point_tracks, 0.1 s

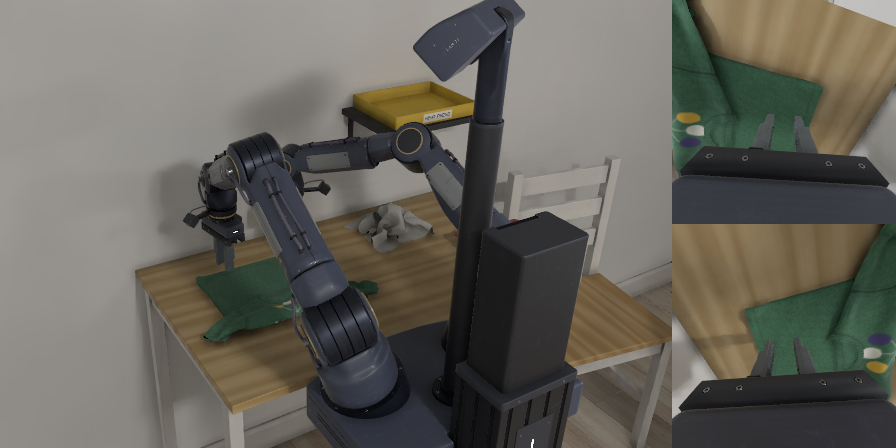R -114 50 1864, -2 88 47, 36 44 -82, 28. L -263 90 1783, -2 88 48, -66 -37 65, 27. Base. Camera 985, 2 -88 -47
0: (288.6, 199.9, 1.808)
1: (286.1, 238.9, 1.884)
2: (292.0, 247.9, 1.845)
10: (221.1, 216.1, 1.726)
11: (218.1, 256.9, 1.798)
12: (229.4, 265.0, 1.768)
base: (0.000, 0.000, 0.000)

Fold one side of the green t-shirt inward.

0: (297.1, 201.0, 1.779)
1: (295.5, 240.2, 1.857)
2: (299.2, 250.3, 1.814)
10: (225.4, 218.4, 1.693)
11: (220.6, 260.2, 1.764)
12: (235.2, 267.8, 1.736)
